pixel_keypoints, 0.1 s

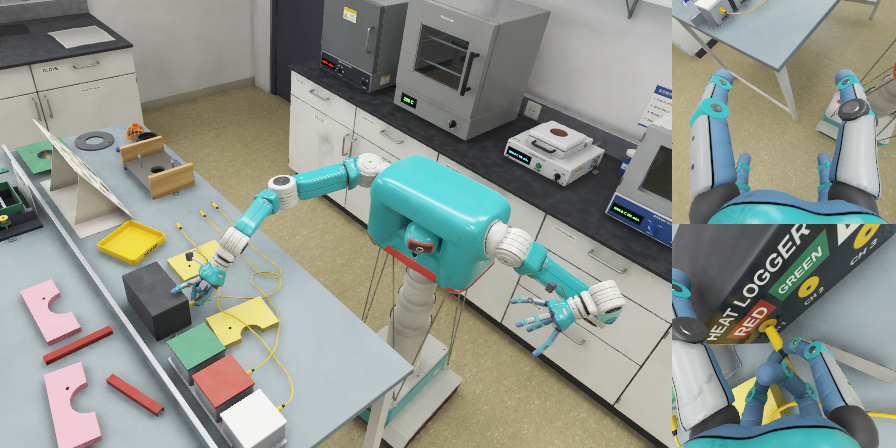R -419 229 1551, -56 83 8, 49 25 83, 67, tips 0 -98 105, 7 0 123, 0 -17 79, -9 0 124. L 507 275 1386, -83 42 37, -25 -87 42, 126, tips 0 73 123, 73 0 123, 0 -73 123, -73 0 123. Base. Camera 1214, 8 -78 -61

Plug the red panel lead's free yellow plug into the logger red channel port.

R379564498346610497368617497i498500499m500500500r512500495 L731628499676613500698692500 B500500500
